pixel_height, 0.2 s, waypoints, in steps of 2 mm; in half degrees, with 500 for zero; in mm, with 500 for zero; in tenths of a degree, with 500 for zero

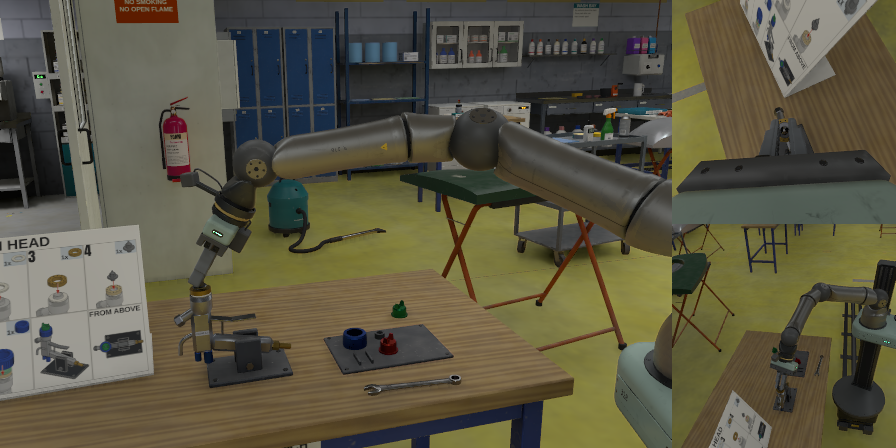R -244 345 955, -50 86 2, 3 0 100, 12. Base. Camera 1383, -1 26 97, 100 2 0

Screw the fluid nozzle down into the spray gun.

R197276519499534499498 B500500500
